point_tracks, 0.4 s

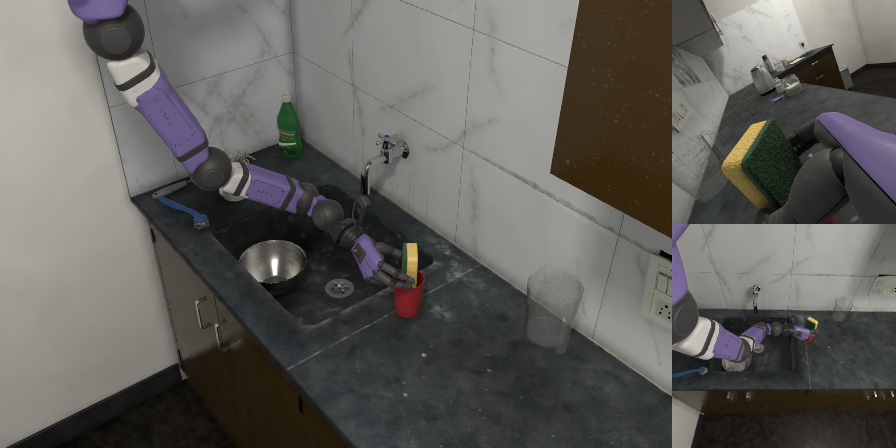R 166 109 1667, 92 36 18, -7 59 -80, 67, tips 15 7 122, 24 88 123, 6 88 123, -8 31 77, -18 32 70. Base. Camera 2039, -3 -81 -59
0: (359.6, 251.7, 1.645)
1: (406.7, 258.2, 1.702)
2: (406.9, 282.3, 1.632)
3: (0.015, 0.007, 0.122)
4: (0.024, 0.088, 0.123)
5: (0.006, 0.088, 0.123)
6: (-0.008, 0.031, 0.077)
7: (-0.018, 0.032, 0.070)
base: (0.000, 0.000, 0.000)

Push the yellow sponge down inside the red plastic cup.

0: (359.6, 251.7, 1.645)
1: (406.7, 260.4, 1.695)
2: (406.9, 279.9, 1.639)
3: (0.016, 0.014, 0.122)
4: (0.024, 0.084, 0.124)
5: (0.006, 0.085, 0.123)
6: (-0.008, 0.030, 0.075)
7: (-0.017, 0.032, 0.067)
